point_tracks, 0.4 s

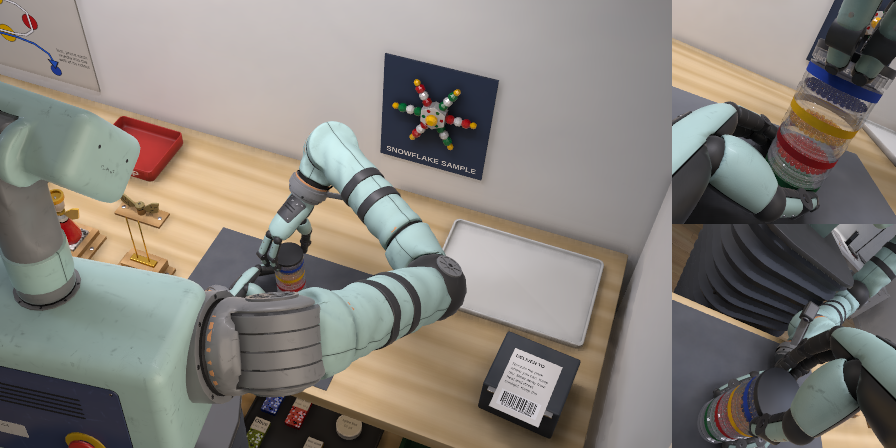R -77 53 1350, 1 68 74, -80 45 -39, 43, tips 12 11 105, 18 66 105, 4 68 105. L -79 117 1424, 94 25 22, -5 74 -67, 43, tips 13 -12 104, 18 -67 105, 5 -68 105. Base. Camera 1154, -1 -67 -74
0: (284.2, 204.8, 1.262)
1: (304.3, 246.4, 1.363)
2: (272.7, 264.0, 1.338)
3: (0.012, 0.011, 0.105)
4: (0.018, 0.066, 0.105)
5: (0.004, 0.068, 0.105)
10: (222.8, 273.6, 1.398)
11: (288.4, 304.5, 1.403)
12: (291.3, 275.8, 1.445)
13: (0.013, -0.012, 0.104)
14: (0.018, -0.067, 0.105)
15: (0.005, -0.068, 0.105)
base: (0.000, 0.000, 0.000)

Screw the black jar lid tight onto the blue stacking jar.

0: (283.6, 205.1, 1.263)
1: (301.8, 258.3, 1.347)
2: (273.9, 252.5, 1.356)
3: (0.015, 0.043, 0.096)
4: (0.017, 0.047, 0.101)
5: (0.004, 0.055, 0.102)
10: (223.4, 274.3, 1.400)
11: (289.3, 301.8, 1.410)
12: (291.5, 280.0, 1.442)
13: (0.014, -0.050, 0.091)
14: (0.017, -0.042, 0.099)
15: (0.004, -0.053, 0.101)
